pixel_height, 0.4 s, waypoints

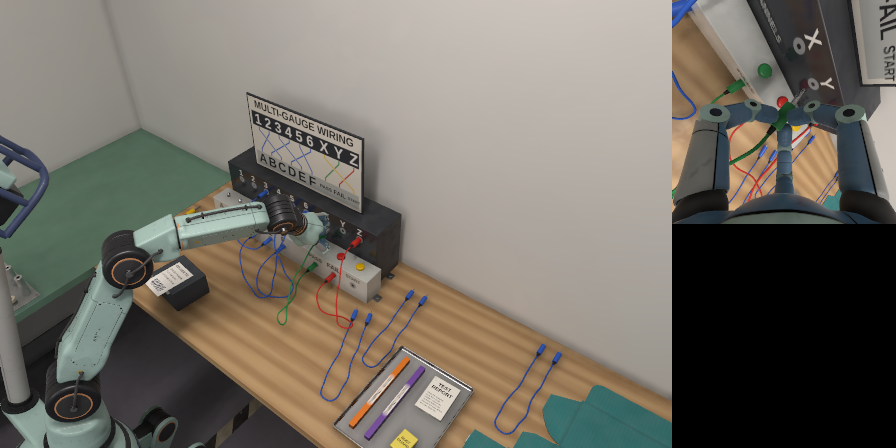R -66 1003 1121, 36 77 52, 93 -31 -17, 12, tips 0 -16 132, 11 6 130, -12 8 133. Base. Camera 1186, -2 65 76, 100 3 0

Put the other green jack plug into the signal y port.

R327242156501510498488t500509493i503500502m508488490 B500500500
